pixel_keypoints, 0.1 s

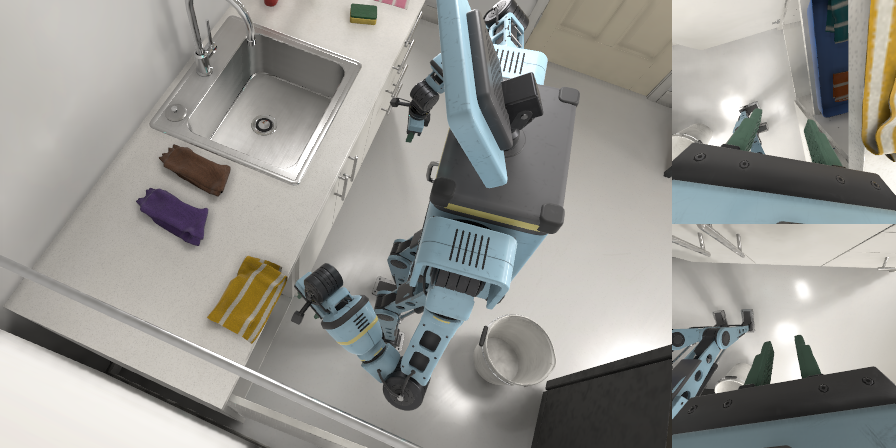R 260 -316 1724, -9 43 90, 14 -89 44, 30. L -72 220 1324, -20 40 89, -65 -74 18, 60. Base. Camera 2173, 7 -43 -90

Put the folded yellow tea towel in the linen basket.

R580334499571374500572357500 L481589465465590468481628465 B500500500
